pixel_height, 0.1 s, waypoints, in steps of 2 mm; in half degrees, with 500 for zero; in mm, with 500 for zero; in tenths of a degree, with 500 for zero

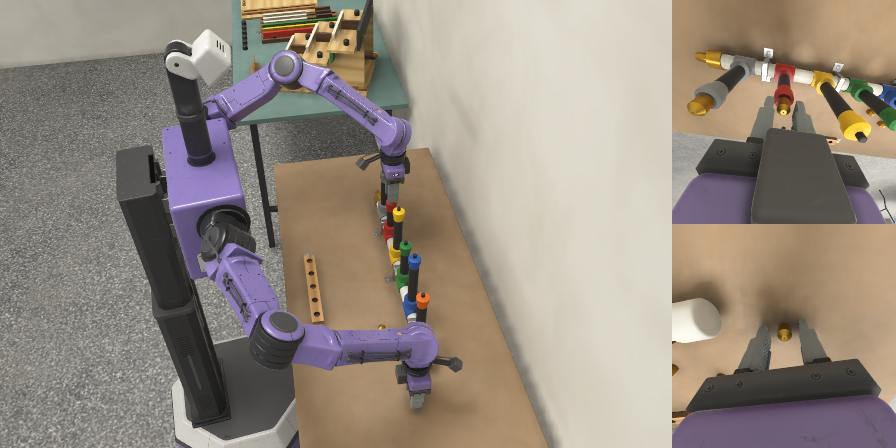R 136 1328 791, 0 100 0, 13 0 -99, 40. L 111 1144 1316, 0 100 0, 13 0 -99, 29. Base. Camera 2146, -3 69 72, 100 4 0

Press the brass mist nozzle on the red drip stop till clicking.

R413394409500500500466 L391188510500499500500 B500500500
